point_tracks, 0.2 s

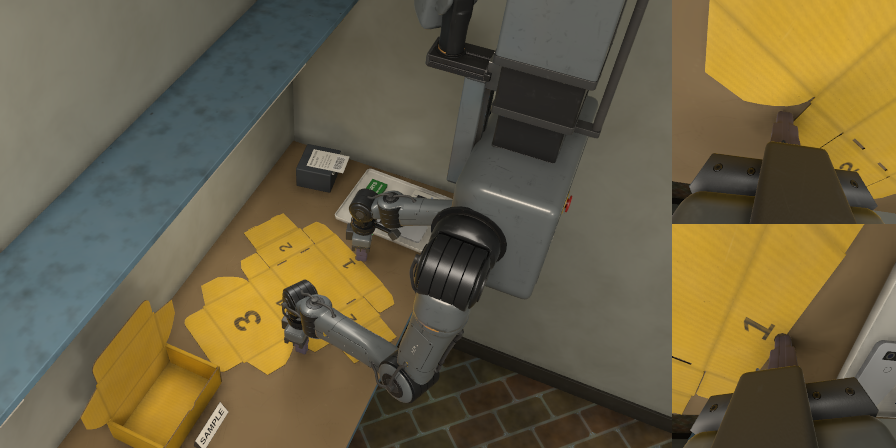R 73 90 2066, -2 66 75, 18 -73 66, 0. L -87 313 1860, -2 68 73, 38 -67 63, 0. Base. Camera 1603, 2 -67 -74
0: (362.7, 226.8, 1.976)
1: (360.3, 257.7, 2.059)
2: (361.4, 252.3, 2.072)
10: (300.0, 319.0, 1.772)
11: (302.2, 343.6, 1.867)
12: (299.0, 349.7, 1.854)
base: (0.000, 0.000, 0.000)

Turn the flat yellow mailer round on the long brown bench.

0: (369.8, 238.8, 1.949)
1: (366.4, 269.8, 2.032)
2: (368.4, 264.5, 2.045)
10: (289.7, 323.3, 1.762)
11: (293.3, 347.5, 1.857)
12: (288.9, 353.4, 1.845)
